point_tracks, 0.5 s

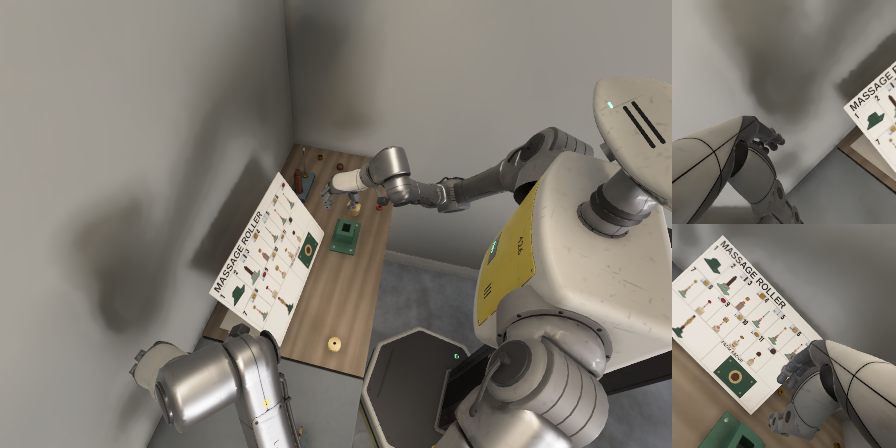R 11 -54 993, -9 50 86, -98 -19 0, 41, tips 14 22 134, 25 79 136, 6 80 135, -11 43 71. L -267 268 591, -4 60 80, 92 34 -21, 104, tips 9 10 133, 25 -112 135, 7 -113 135, -11 -113 131. Base. Camera 982, 4 -60 -80
0: (343.5, 180.8, 0.889)
1: (348.9, 207.0, 0.993)
2: (328.8, 203.1, 0.993)
3: (0.014, 0.022, 0.134)
4: (0.025, 0.079, 0.136)
5: (0.006, 0.080, 0.135)
6: (-0.011, 0.043, 0.071)
10: (159.4, 354.0, 0.495)
11: (214.5, 388.6, 0.578)
12: (157.7, 358.2, 0.604)
13: (0.009, 0.010, 0.133)
14: (0.025, -0.112, 0.135)
15: (0.007, -0.113, 0.135)
16: (-0.011, -0.113, 0.131)
base: (0.000, 0.000, 0.000)

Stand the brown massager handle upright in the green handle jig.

0: (334.7, 161.5, 0.929)
1: (342.1, 186.9, 1.035)
2: (322.4, 185.8, 1.033)
4: (0.026, 0.079, 0.135)
5: (0.006, 0.079, 0.135)
6: (-0.011, 0.043, 0.072)
10: (159.3, 353.8, 0.495)
11: (214.5, 388.4, 0.578)
12: (157.7, 358.1, 0.604)
